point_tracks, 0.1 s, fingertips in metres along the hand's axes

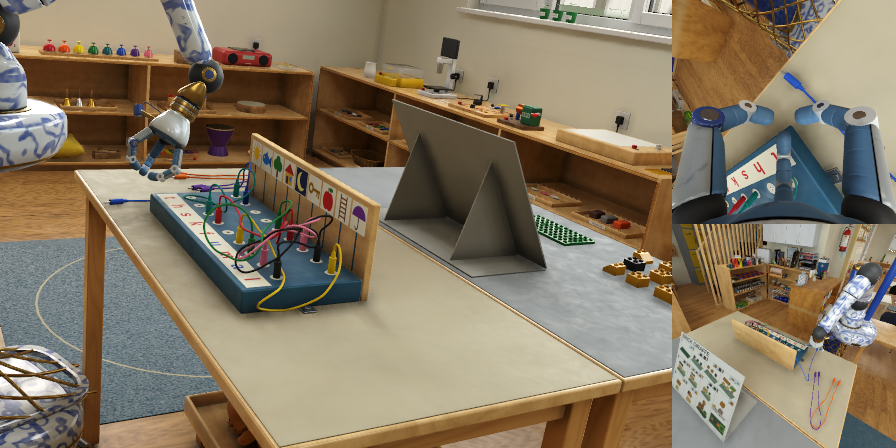R -409 -104 1611, -52 85 -12, 55 44 71, 26, tips 0 -21 132, 19 11 133, -18 10 133. Base. Camera 1244, 12 -95 -30
0: (171.9, 126.0, 1.626)
1: (132.8, 168.0, 1.595)
2: (148.8, 178.7, 1.628)
3 thumb: (0.000, -0.021, 0.132)
4 index: (0.019, 0.011, 0.133)
5 middle: (-0.018, 0.010, 0.133)
base: (0.000, 0.000, 0.000)

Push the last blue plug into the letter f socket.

0: (170.9, 134.1, 1.635)
1: (129.9, 173.9, 1.600)
2: (145.5, 185.5, 1.632)
3 thumb: (0.000, -0.021, 0.133)
4 index: (0.019, 0.011, 0.132)
